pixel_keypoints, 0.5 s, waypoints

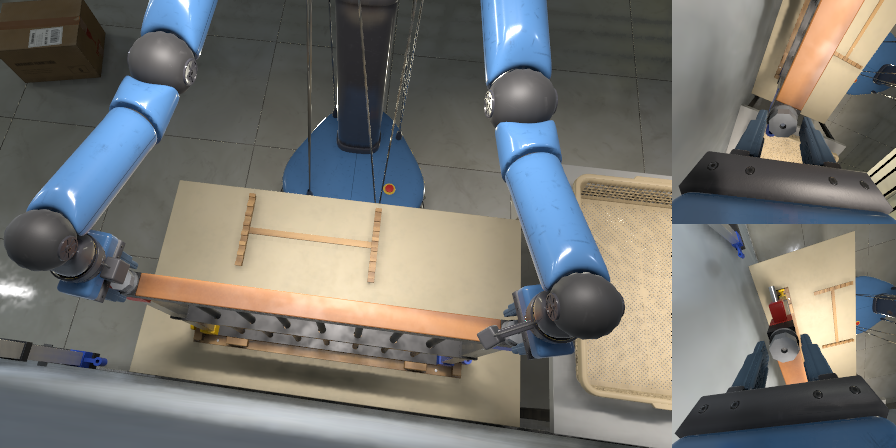R -356 92 796, 1 33 95, 22 -92 32, 46. L 288 167 756, 2 33 94, -11 -94 33, 46. Base. Camera 2010, -2 -33 -94

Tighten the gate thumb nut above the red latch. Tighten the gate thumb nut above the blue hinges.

R250553502296601505278562498 L710641500663642493697672508 B500500500
